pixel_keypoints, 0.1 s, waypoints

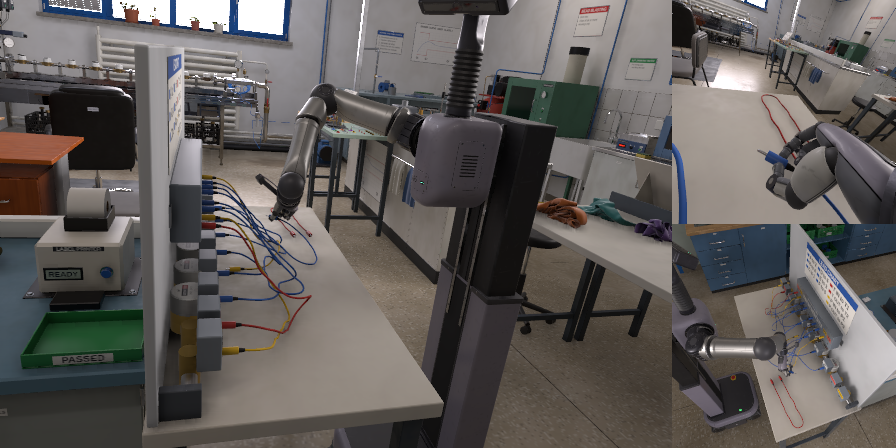R -182 -12 1380, -56 68 47, 43 -25 87, 2, tips 15 28 90, 16 47 92, 6 38 53, -8 35 48. Base. Camera 1352, 10 -94 -32

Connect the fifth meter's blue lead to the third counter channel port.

R459449500437494503439492497t502516491i503485490m500500500r500500499 B500500500
